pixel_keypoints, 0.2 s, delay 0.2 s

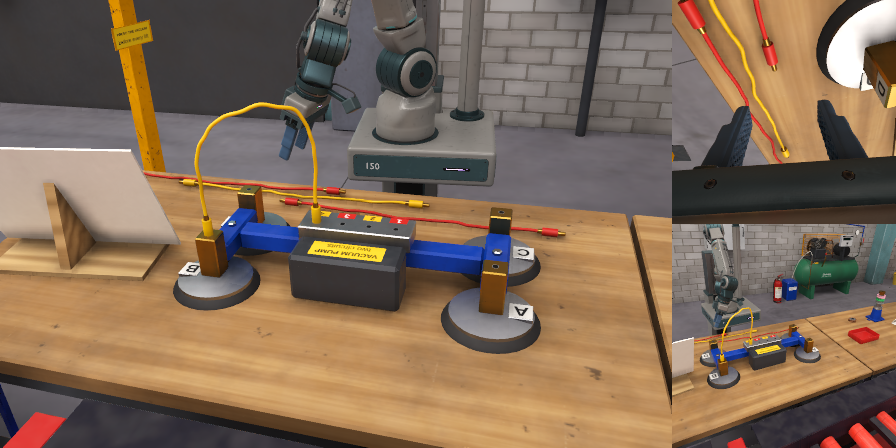R -85 -152 1233, -31 76 57, -43 43 -80, 56. Base. Camera 606, -4 -87 -49

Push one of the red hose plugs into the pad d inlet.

R486366539463416536449439537 B500500500
